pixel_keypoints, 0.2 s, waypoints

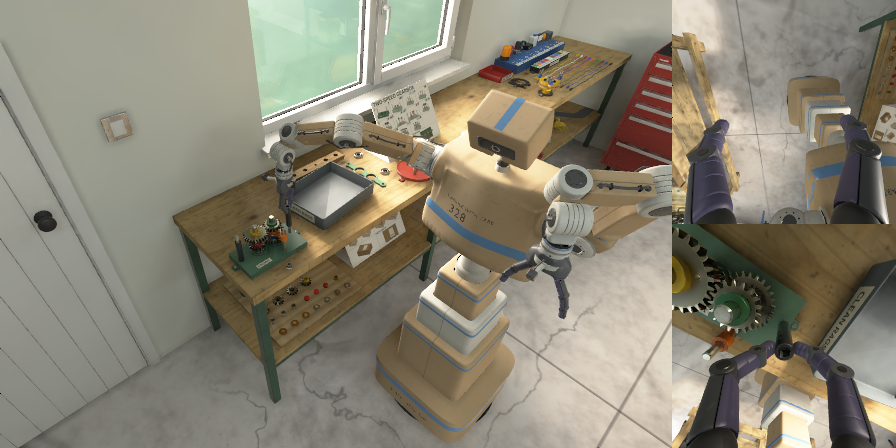R -181 -62 1579, -1 74 67, 29 -64 71, 16, tips 0 -16 146, 0 17 146. L 464 166 998, 0 75 66, -68 -49 55, 126, tips 0 75 146, 0 -74 147. Base. Camera 1151, 0 -75 -66

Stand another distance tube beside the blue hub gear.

R449442509450483512453478506t500510496i500484494 L711551500666578500724631500 B500500500
